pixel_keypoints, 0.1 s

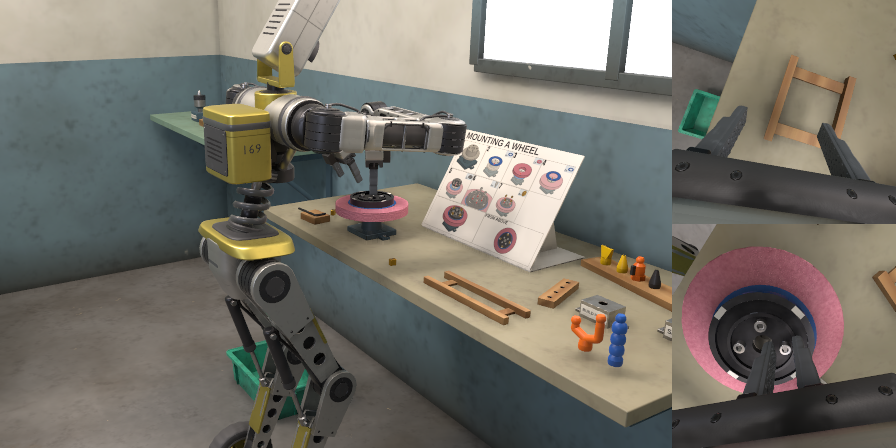R 103 -96 1957, 0 95 30, 3 -30 95, 21. L 41 -151 2215, 40 73 55, 60 24 -76, 82. Base. Camera 619, 0 -95 -30

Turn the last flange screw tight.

R537383500540449501532444499 L497381500
